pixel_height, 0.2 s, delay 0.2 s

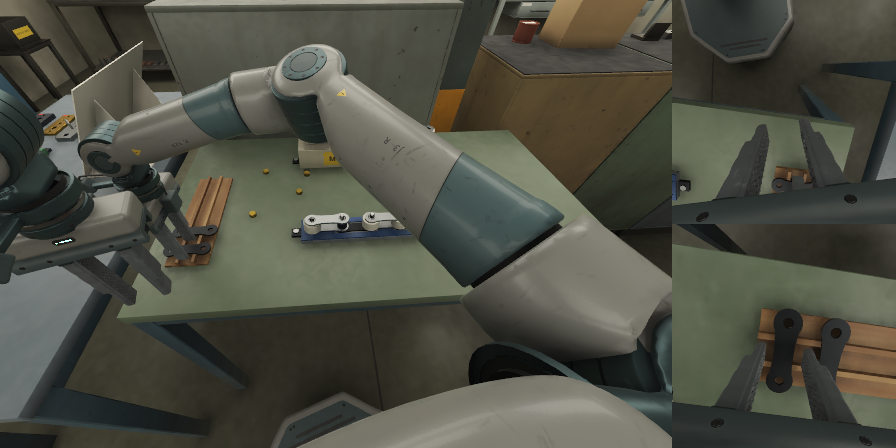R -356 496 365, 0 100 -1, -7 1 100, 44. L -290 367 186, 0 100 0, -93 0 -36, 38. Camera 533, 0 75 66, 100 0 0

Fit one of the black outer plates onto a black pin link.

R186247026500500500469 L145289166500500500500
